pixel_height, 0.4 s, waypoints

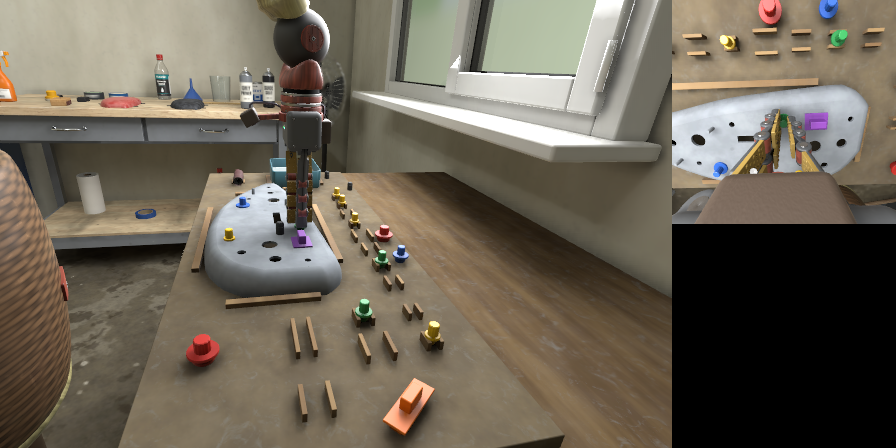R -51 242 609, 0 100 1, 22 1 -97, 10. Base. Camera 326, 2 39 92, 100 -5 0

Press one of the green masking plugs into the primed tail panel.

R296228057500500501490
